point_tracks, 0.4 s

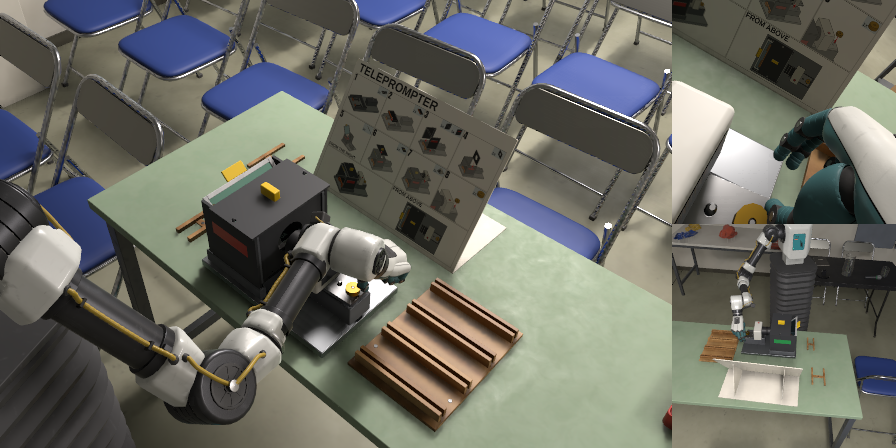R 66 104 1299, -16 61 78, 68 -50 53, 34, tips 12 27 123, 23 76 125, 7 76 125, -10 41 66, -21 39 60. Base. Camera 1067, 0 -72 -69
0: (384.0, 241.2, 1.205)
1: (360.7, 286.8, 1.284)
2: (379.9, 270.9, 1.313)
3: (0.012, 0.027, 0.123)
4: (0.023, 0.076, 0.125)
5: (0.007, 0.076, 0.125)
6: (-0.010, 0.041, 0.066)
7: (-0.021, 0.039, 0.060)
base: (0.000, 0.000, 0.000)

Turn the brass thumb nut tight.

0: (373.9, 245.7, 1.197)
1: (349.2, 293.0, 1.274)
2: (372.6, 273.4, 1.308)
3: (0.012, 0.015, 0.124)
4: (0.023, 0.076, 0.126)
5: (0.007, 0.077, 0.126)
7: (-0.021, 0.039, 0.059)
